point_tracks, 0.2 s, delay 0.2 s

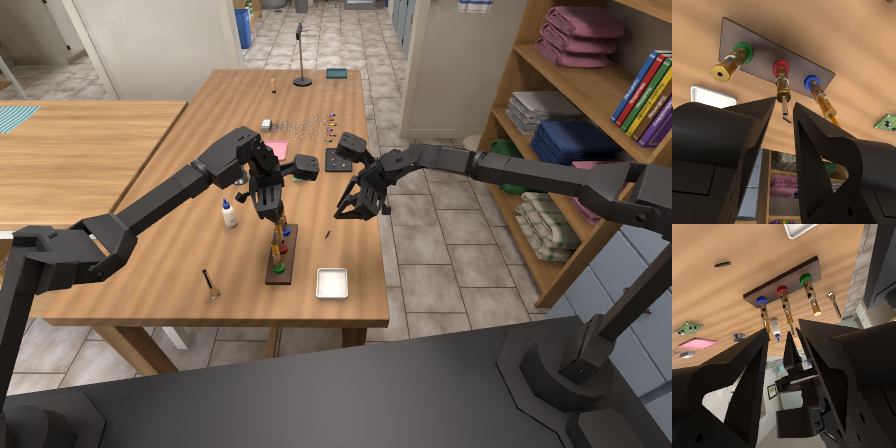R 7 -31 697, -68 42 60, -22 66 -72, 30. L -133 -19 747, 11 63 77, -16 -76 63, 18. Camera 649, 0 -71 -71
0: (382.3, 179.2, 0.625)
1: (340.7, 200.8, 0.715)
2: (335.6, 216.0, 0.679)
10: (260.6, 174.9, 0.654)
11: (275.1, 208.4, 0.759)
12: (275.9, 220.9, 0.735)

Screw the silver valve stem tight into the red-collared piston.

0: (382.3, 179.3, 0.625)
1: (340.7, 200.8, 0.715)
2: (335.6, 216.0, 0.679)
10: (260.5, 174.7, 0.654)
11: (268.9, 211.0, 0.755)
12: (281.8, 217.2, 0.740)
